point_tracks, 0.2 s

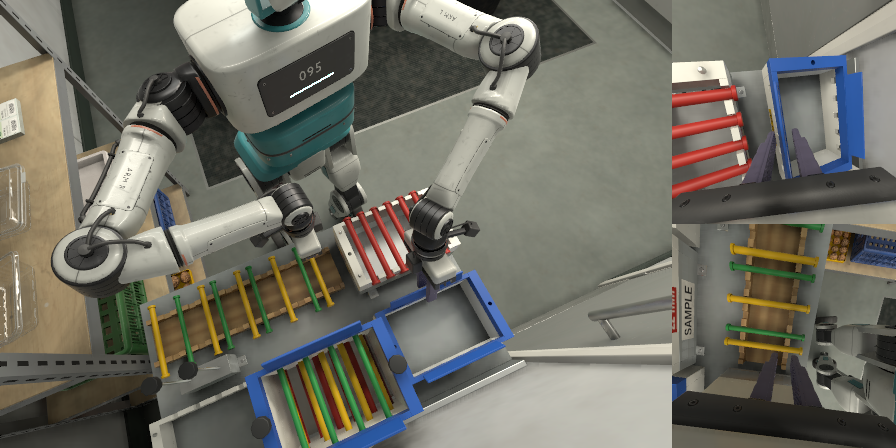R -69 61 845, 4 37 93, -38 -85 36, 24. L 215 156 803, 17 64 75, 35 67 -65, 30. Base. Camera 912, -4 -37 -93
0: (300.9, 230.5, 0.734)
1: (310.4, 255.0, 0.837)
2: (304.2, 239.7, 0.853)
10: (427.4, 260.5, 0.713)
11: (431.4, 297.2, 0.787)
12: (420.4, 280.3, 0.820)
base: (0.000, 0.000, 0.000)

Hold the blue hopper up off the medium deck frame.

10: (427.3, 260.5, 0.713)
11: (427.9, 292.0, 0.797)
12: (423.5, 285.3, 0.810)
